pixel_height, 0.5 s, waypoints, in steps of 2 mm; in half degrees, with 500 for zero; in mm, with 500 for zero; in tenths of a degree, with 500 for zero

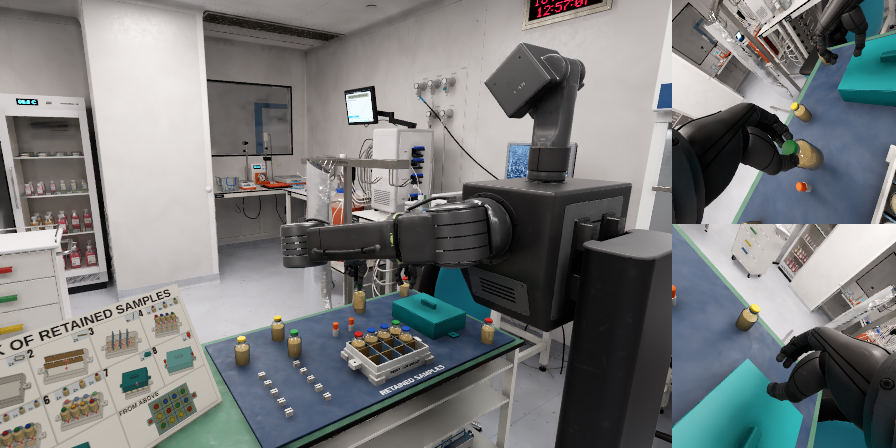R 243 489 1242, -3 100 4, -67 -5 74, 30, tips 12 18 105, 20 60 105, 6 60 106, -8 33 56, -18 32 50. L 73 442 1113, -1 100 1, 5 1 -100, 18, tips 13 -24 105, 20 -55 105, 5 -54 106, -8 -34 52, -18 -34 47. Base. Camera 1515, 0 22 98, 100 -1 0

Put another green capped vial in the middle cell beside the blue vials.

R405269510505544503500t500500500m500501500r500500500l500500500 L392304532499528499485t501496499i499502500m500502499r500500500l500500500 B500500500
